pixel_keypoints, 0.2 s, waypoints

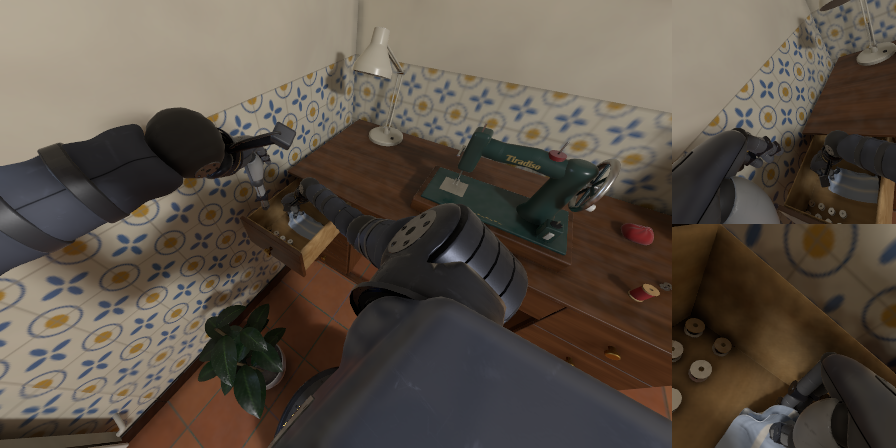R -183 -34 959, 0 65 76, -82 -44 38, 0, tips 12 37 125, 21 50 125, 4 52 128, -12 48 122, -28 49 109. L -149 -90 471, 8 47 88, 15 87 -47, 96, tips 15 12 123, 21 -106 124, 4 -106 125, -13 -107 122, -28 -104 102. Camera 1349, 0 -65 -76

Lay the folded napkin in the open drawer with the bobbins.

R452456506458489506454486506t505523491i499487495m501490495r500500500l500501500 L402364500
